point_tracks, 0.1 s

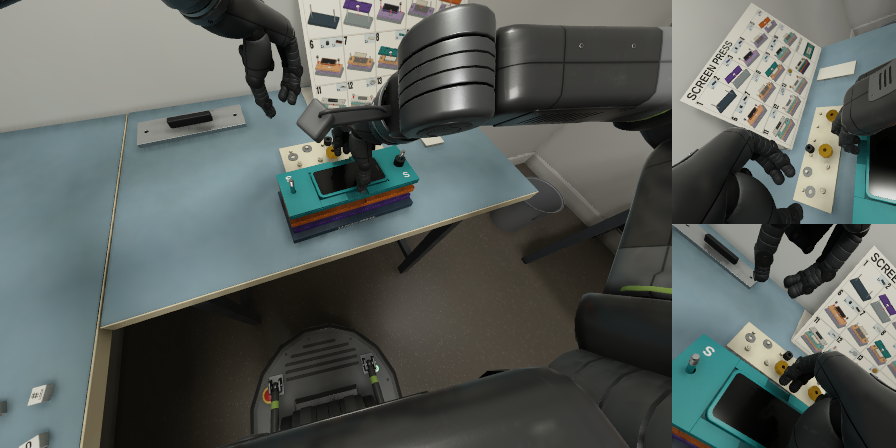R 27 -101 391, -4 48 88, -35 -83 43, 74, tips 15 2 124, 23 91 125, 6 91 125, -10 41 60, -22 41 54. L -87 -186 339, -5 48 87, -48 76 -45, 27, tips 15 -26 124, 24 -67 126, 7 -68 126, -10 -40 66, -22 -39 59. Base. Camera 399, 5 -48 -87
0: (359.8, 98.9, 0.286)
1: (360.9, 185.4, 0.371)
2: (340.6, 146.5, 0.412)
3: (0.015, 0.002, 0.124)
4: (0.023, 0.091, 0.125)
5: (0.006, 0.091, 0.125)
6: (-0.010, 0.041, 0.060)
7: (-0.022, 0.041, 0.054)
10: (257.4, -11.1, 0.234)
11: (268.2, 107.9, 0.328)
12: (286.6, 92.1, 0.349)
13: (0.015, -0.026, 0.124)
14: (0.024, -0.067, 0.126)
15: (0.007, -0.068, 0.126)
16: (-0.010, -0.040, 0.066)
17: (-0.022, -0.039, 0.059)
base: (0.000, 0.000, 0.000)

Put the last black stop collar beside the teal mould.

0: (382.8, 69.4, 0.250)
1: (378.3, 172.7, 0.335)
2: (354.2, 131.3, 0.376)
5: (0.006, 0.092, 0.125)
6: (-0.010, 0.042, 0.062)
7: (-0.021, 0.039, 0.057)
10: (285.7, 21.8, 0.284)
11: (288.9, 117.2, 0.378)
12: (302.3, 102.4, 0.400)
13: (0.015, -0.025, 0.124)
14: (0.024, -0.068, 0.126)
15: (0.007, -0.067, 0.126)
16: (-0.010, -0.040, 0.065)
17: (-0.021, -0.040, 0.059)
